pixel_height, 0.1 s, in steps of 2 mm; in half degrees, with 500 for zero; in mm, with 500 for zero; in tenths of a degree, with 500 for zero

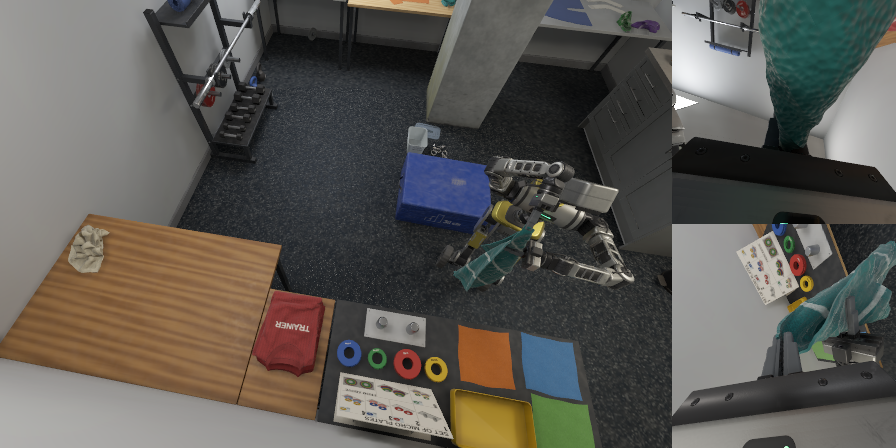R 711 897 495, -36 64 -68, 35 77 53, 3. L 717 1058 491, -91 3 41, -41 0 -91, 6. Base. Camera 2361, 2 87 49, 100 -2 0

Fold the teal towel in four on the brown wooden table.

R528226732500501500498 L506246651500500500499 B500500433
